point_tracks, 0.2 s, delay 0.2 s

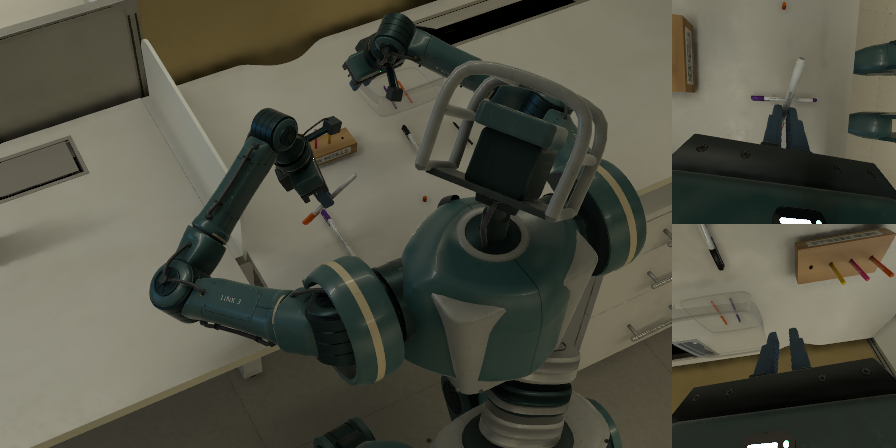R 48 -280 2013, -27 27 92, -83 41 -37, 16. L -19 -47 1833, 39 51 76, 30 71 -63, 8. Base. Camera 1466, 0 -66 -76
0: (378.4, 54.7, 1.902)
1: (367.1, 77.3, 2.019)
2: (352.0, 84.0, 2.006)
10: (296.0, 159.3, 1.741)
11: (326.5, 202.2, 1.824)
12: (321.9, 191.5, 1.841)
base: (0.000, 0.000, 0.000)

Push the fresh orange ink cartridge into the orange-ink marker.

0: (331.3, 76.7, 1.858)
1: (321.7, 103.4, 1.972)
2: (307.2, 111.4, 1.957)
10: (295.9, 159.4, 1.741)
11: (325.8, 200.8, 1.827)
12: (322.5, 193.0, 1.839)
